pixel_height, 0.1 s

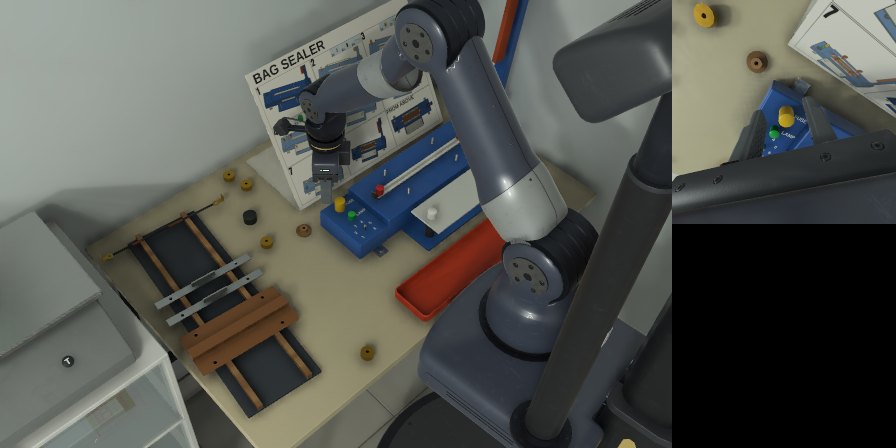R -23 1084 1010, 0 100 0, 2 0 100, 43. Base. Camera 1185, 0 76 65, 100 0 0

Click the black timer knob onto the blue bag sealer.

R300191093500502501500 B500500500
